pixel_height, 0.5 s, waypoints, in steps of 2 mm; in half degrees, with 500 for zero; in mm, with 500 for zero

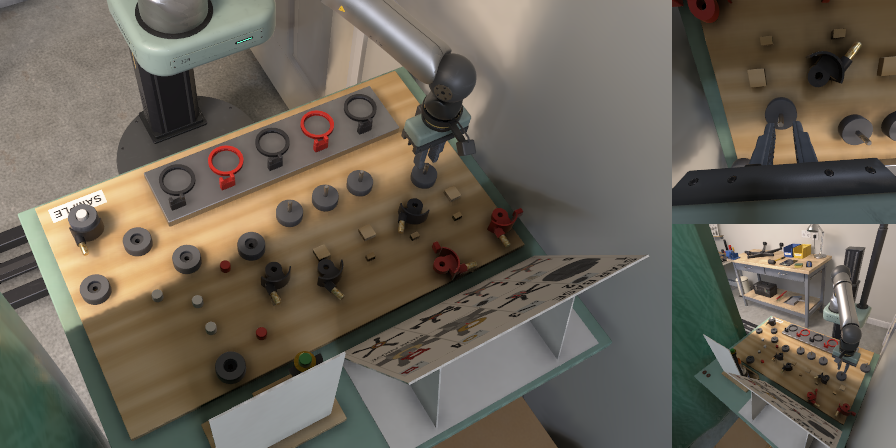R 253 1120 800, -1 100 0, -87 0 -49, 22. Camera 1988, 6 86 50, 100 -7 0

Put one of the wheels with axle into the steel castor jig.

R426166421500500499500
